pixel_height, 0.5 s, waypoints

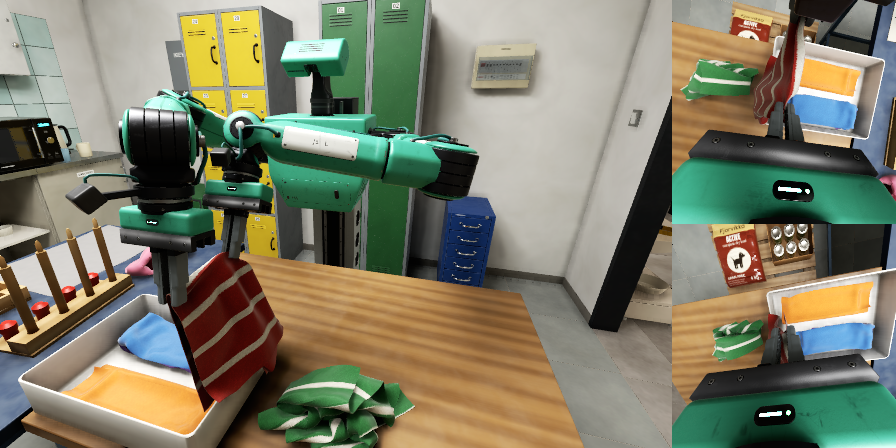R -227 255 369, -4 98 -18, -96 1 28, 10. L -185 253 498, -12 89 -44, -96 0 28, 4. Base. Camera 516, 0 38 93, 100 0 0

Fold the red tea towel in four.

R162320210500500499495 L220272214500500500499 B500500500
